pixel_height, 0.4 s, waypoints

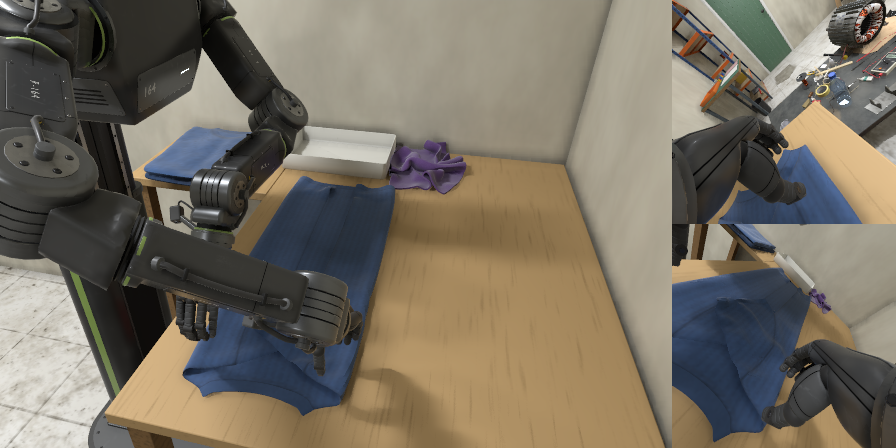R -11 540 496, 0 100 0, 26 0 97, 49, tips 12 9 104, 17 70 106, 3 70 105, -11 70 102, -23 72 92. L -209 533 557, 0 100 1, 22 -1 98, 48, tips 12 -9 104, 18 -70 105, 3 -70 105, -10 -70 102, -23 -72 92. Base. Camera 612, 0 54 84, 100 0 0

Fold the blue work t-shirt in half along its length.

R327361052499499500499t500500500i500501500m500500500r500501500l500500500 L198336051499503500501t500501500i500500500m500499500r500500500l500499500 B500500500
